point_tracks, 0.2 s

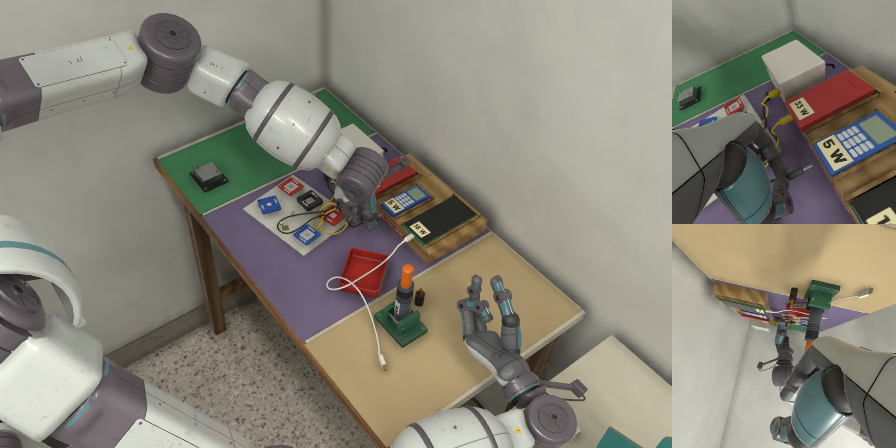R 266 110 1235, -10 -99 -3, -58 4 81, 12, tips 21 35 153, 23 81 155, 9 55 93. L 70 3 1624, 28 73 62, 54 41 -73, 0, tips 24 -50 134, 28 -68 136, 9 -54 87. Base. Camera 1234, 1 -68 -74
0: (492.1, 352.3, 1.238)
1: (492.6, 285.5, 1.222)
2: (478.7, 284.9, 1.248)
3: (0.021, 0.035, 0.153)
4: (0.023, 0.081, 0.155)
5: (0.009, 0.055, 0.093)
10: (351.1, 184.8, 1.549)
11: (367.4, 226.1, 1.616)
12: (362.5, 222.5, 1.631)
13: (0.024, -0.050, 0.134)
14: (0.028, -0.068, 0.136)
15: (0.009, -0.054, 0.087)
base: (0.000, 0.000, 0.000)

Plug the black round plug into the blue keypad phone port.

0: (492.3, 352.4, 1.238)
1: (492.7, 285.6, 1.222)
2: (478.8, 285.0, 1.248)
4: (0.023, 0.082, 0.155)
5: (0.009, 0.055, 0.092)
10: (354.7, 182.5, 1.552)
11: (370.9, 223.7, 1.619)
12: (365.9, 220.2, 1.634)
13: (0.024, -0.055, 0.131)
14: (0.028, -0.063, 0.134)
15: (0.009, -0.054, 0.086)
